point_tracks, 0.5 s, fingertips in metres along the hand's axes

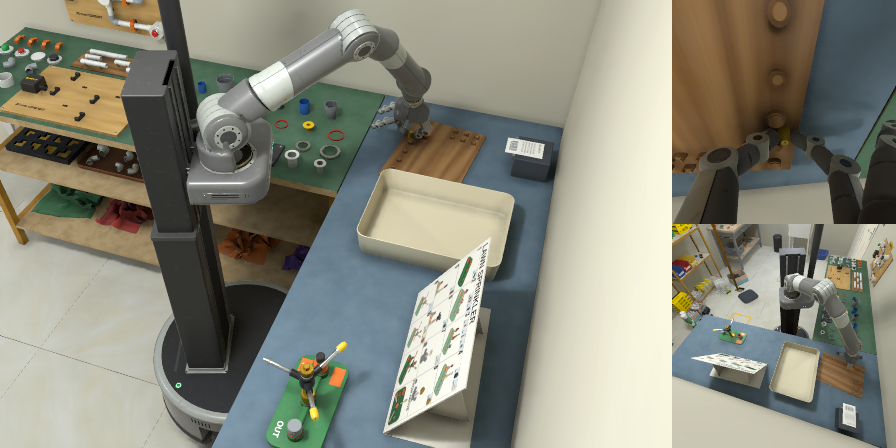R 251 -307 2247, 8 43 90, -90 -36 25, 14, tips 0 -19 176, 30 123 158, 0 18 178, -30 125 157. Base. Camera 1413, 0 -70 -71
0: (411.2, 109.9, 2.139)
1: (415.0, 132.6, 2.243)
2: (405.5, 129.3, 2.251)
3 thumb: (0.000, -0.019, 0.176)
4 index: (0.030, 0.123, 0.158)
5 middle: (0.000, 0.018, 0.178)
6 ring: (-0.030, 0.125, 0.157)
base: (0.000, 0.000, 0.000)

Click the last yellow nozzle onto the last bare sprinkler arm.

0: (411.3, 107.8, 2.134)
1: (413.1, 130.0, 2.239)
2: (407.5, 128.0, 2.244)
3 thumb: (0.000, -0.008, 0.171)
4 index: (0.030, 0.109, 0.169)
5 middle: (0.000, 0.000, 0.171)
6 ring: (-0.030, 0.111, 0.168)
